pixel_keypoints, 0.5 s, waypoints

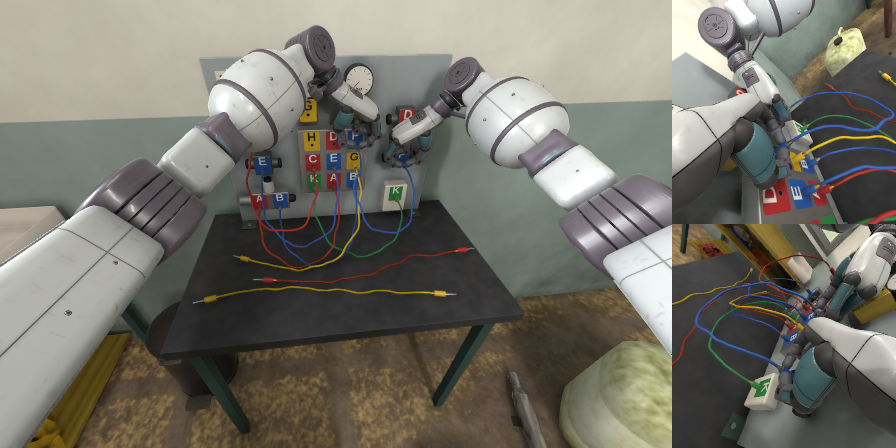R 193 -169 787, -1 64 77, -100 6 -6, 0, tips 25 43 134, 27 71 136, 9 56 79. L 56 -210 735, -3 64 77, -99 9 -11, 0, tips 26 -43 134, 27 -71 136, 9 -56 79. Base. Head -3 38. Camera 557, 0 -79 -62

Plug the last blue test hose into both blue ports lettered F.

R575358496570412500560412499t500495500i499505500m500500500 L524322495514385498524384500t500505500i499495500m500500500
